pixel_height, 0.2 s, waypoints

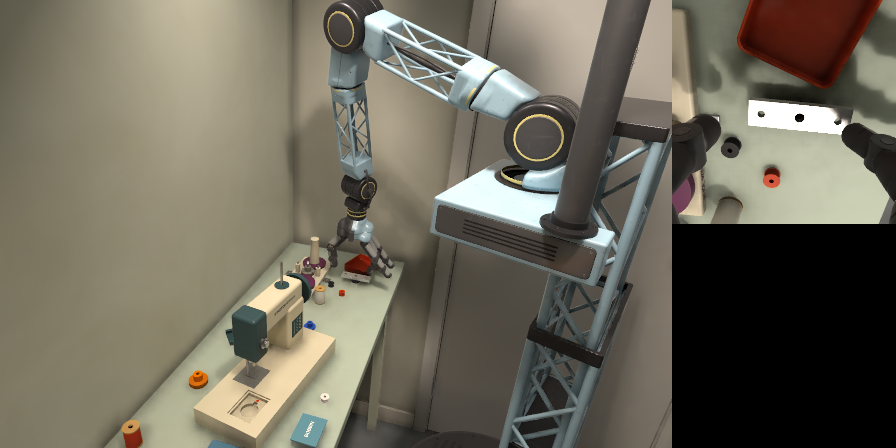R 79 754 1315, -2 100 4, 96 3 -27, 96, tips 0 -62 176, 30 120 161, 0 57 178, -30 121 160. Camera 817, 1 42 91, 100 -3 0

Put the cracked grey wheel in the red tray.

R348262071506490501485t500506500i500504496m500489500r500504496
